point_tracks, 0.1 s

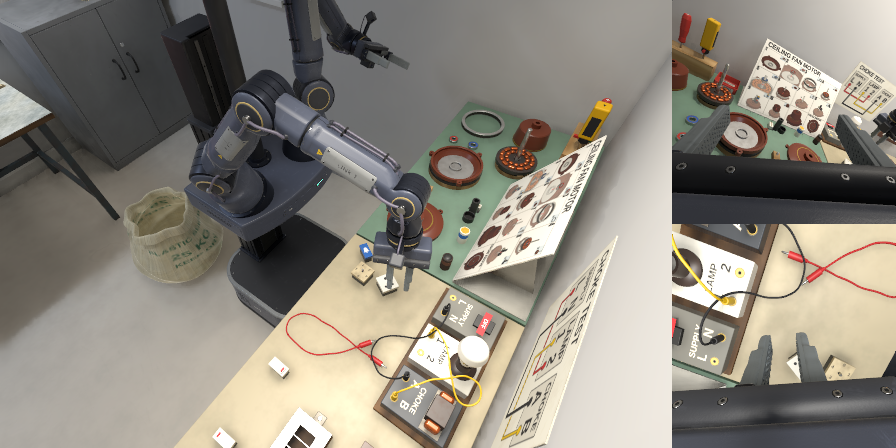R 134 128 800, 2 79 61, -98 -11 17, 24. L 179 -481 1118, 72 57 -39, -62 28 -73, 110. Base. Camera 876, -4 -61 -79
0: (402.3, 239.9, 0.726)
1: (407.7, 283.7, 0.796)
2: (386.9, 280.9, 0.804)
10: (364.6, 47.8, 1.165)
11: (383.1, 62.3, 1.070)
12: (405.0, 64.0, 1.165)
base: (0.000, 0.000, 0.000)

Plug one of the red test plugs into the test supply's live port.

0: (388.2, 263.9, 0.687)
1: (396.8, 295.6, 0.777)
2: (376.8, 288.5, 0.791)
10: (364.6, 47.8, 1.165)
11: (383.1, 62.4, 1.071)
12: (404.9, 63.9, 1.166)
